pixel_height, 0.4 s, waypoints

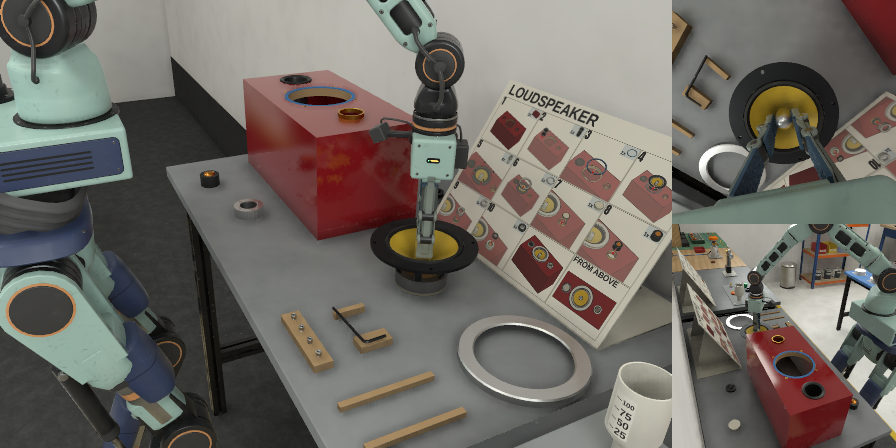R 142 469 831, 0 100 0, 11 0 99, 27. Base. Camera 549, 0 47 88, 100 0 0

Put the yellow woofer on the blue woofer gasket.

R424236086500500500473 B500500500
